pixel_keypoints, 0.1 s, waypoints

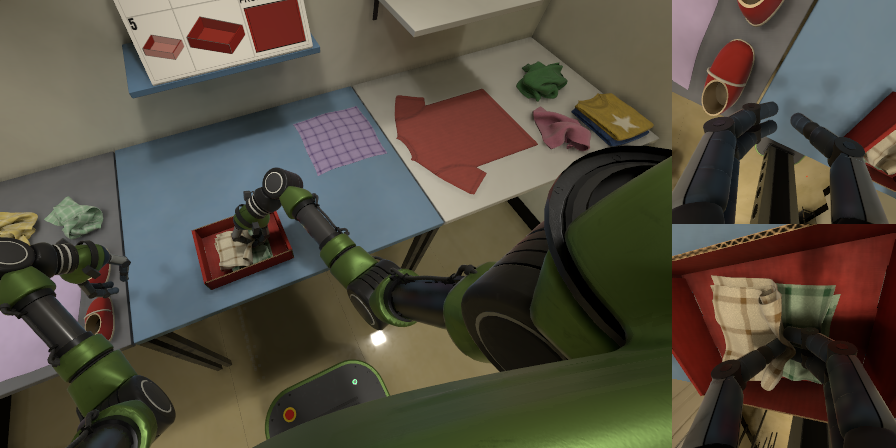R -241 48 906, -24 57 79, 89 -19 41, 0, tips 0 -6 143, 12 8 145, -12 7 145. L -524 138 763, 0 51 86, 65 -66 39, 14, tips 0 16 146, 12 -15 146, -12 -15 147. Base. Camera 842, 0 -50 -86

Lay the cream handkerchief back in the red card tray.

R417486501412524501419522501t500509496i500493496m500492497 L247554500286579498277590502t500500499i500500500m500500500 B500500500
